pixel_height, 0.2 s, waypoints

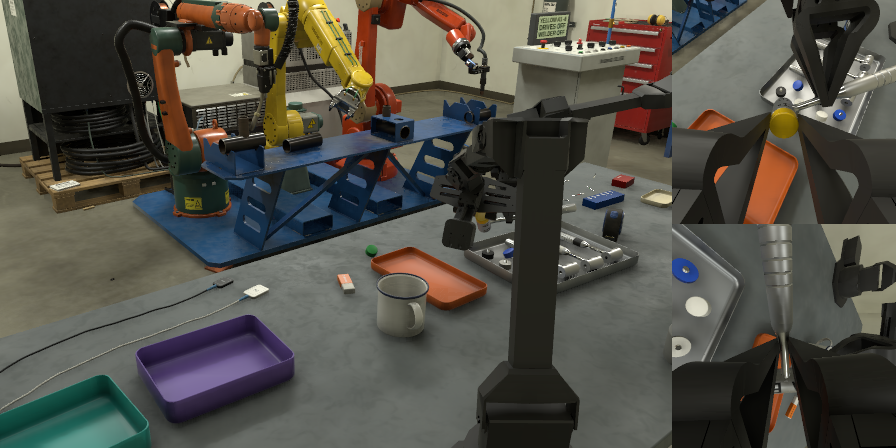R 327 444 1090, -18 68 -71, -30 -73 -61, 7. L 273 434 1071, 33 69 65, 89 1 -46, 24. Camera 582, 0 39 92, 100 -1 0

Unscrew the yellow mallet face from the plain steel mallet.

R507216138500500500493 L481214149485468470490
